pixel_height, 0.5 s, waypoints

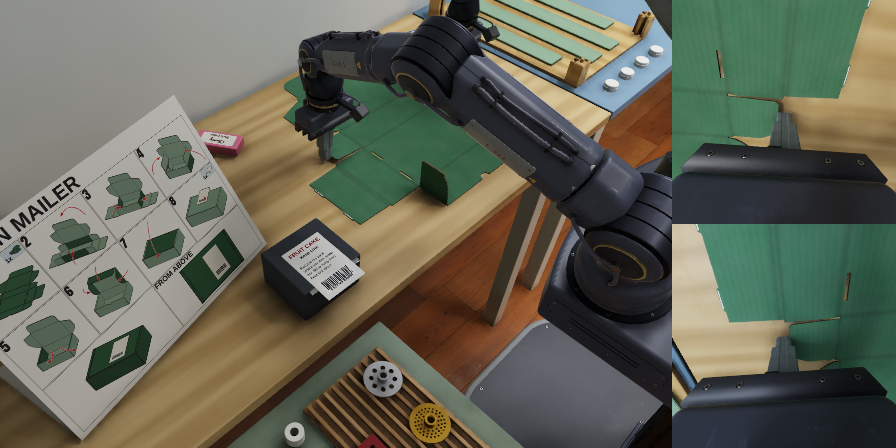R 266 788 1172, 0 100 0, -74 0 -68, 0. L -25 788 902, -1 100 0, -73 0 -68, 0. Base. Camera 808, 0 74 67, 100 0 0

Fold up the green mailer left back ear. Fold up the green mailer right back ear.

R444060070499499500501 L336125070501499499500 B500500500
